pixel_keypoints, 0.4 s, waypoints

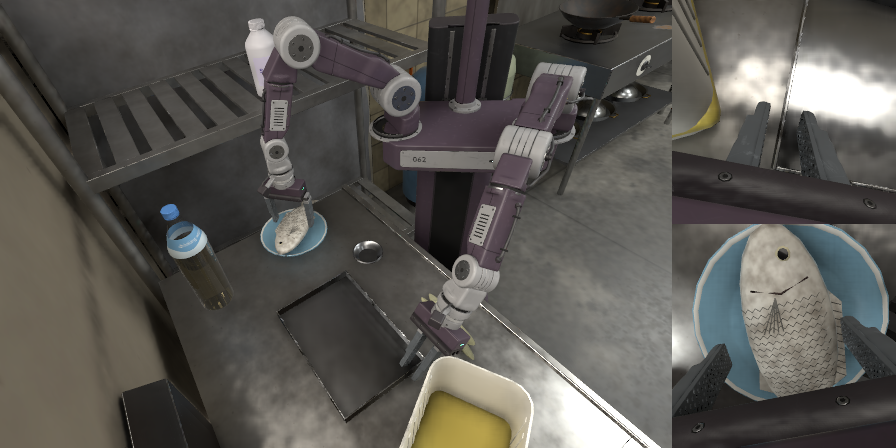R -131 -13 1141, 11 72 69, -95 -13 28, 106. L 167 315 819, -39 84 38, -54 -54 64, 28. Camera 834, -11 -72 -69

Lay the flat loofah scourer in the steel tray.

R476457420503507432461504423 L620624448584675456601701454
